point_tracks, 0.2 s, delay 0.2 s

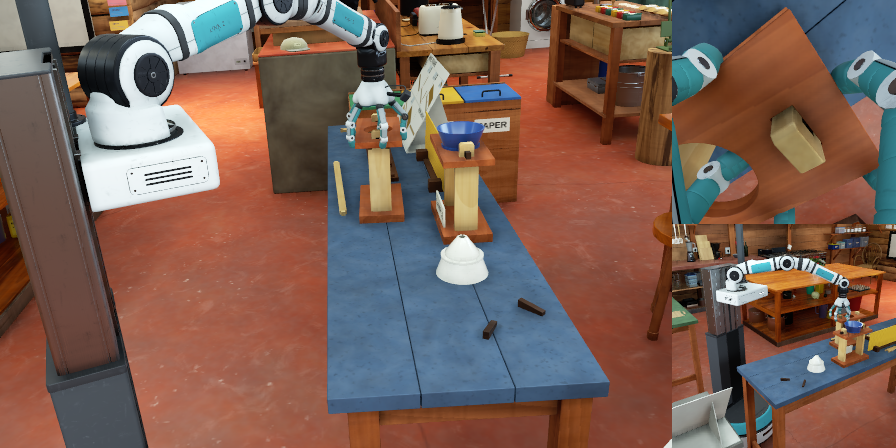R 102 -228 1711, 6 91 41, -100 4 7, 125, tips 0 -73 146, 57 -18 146, 40 57 147, -40 57 147, -32 -10 146. Base. Camera 713, -7 -91 -40
0: (372.3, 90.1, 1.662)
1: (402.2, 134.4, 1.706)
2: (346.4, 137.1, 1.716)
3: (0.000, -0.073, 0.146)
4: (0.057, -0.018, 0.146)
5: (0.040, 0.057, 0.147)
6: (-0.040, 0.057, 0.147)
7: (-0.032, -0.010, 0.146)
base: (0.000, 0.000, 0.000)

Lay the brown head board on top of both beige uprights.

0: (372.5, 94.8, 1.666)
1: (399.5, 138.9, 1.711)
2: (349.6, 141.4, 1.720)
3: (0.000, -0.047, 0.146)
4: (0.029, -0.009, 0.142)
5: (0.037, 0.029, 0.145)
6: (-0.034, 0.027, 0.144)
7: (-0.009, -0.002, 0.135)
